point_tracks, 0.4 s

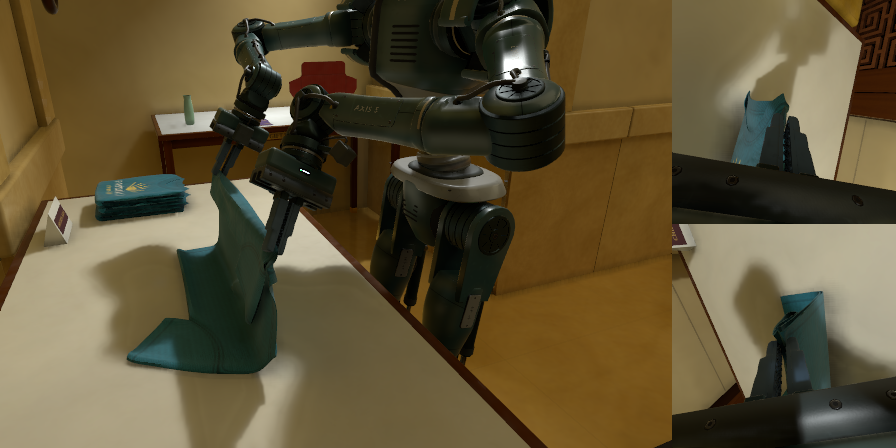R -248 -114 1042, -47 87 15, 80 34 50, 7. L -85 28 668, -27 93 -23, -80 -35 -49, 4. Base. Camera 465, -1 -93 -37
0: (243.8, 119.2, 1.024)
1: (213.3, 167.2, 1.035)
2: (224.9, 172.2, 1.049)
10: (298.2, 164.5, 0.696)
11: (265.7, 240.8, 0.662)
12: (280.6, 246.6, 0.674)
base: (0.000, 0.000, 0.000)

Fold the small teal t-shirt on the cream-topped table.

0: (263.5, 135.9, 1.053)
1: (232.7, 181.9, 1.063)
2: (244.0, 187.0, 1.077)
10: (324.5, 187.0, 0.724)
11: (294.9, 261.5, 0.691)
12: (306.5, 266.0, 0.700)
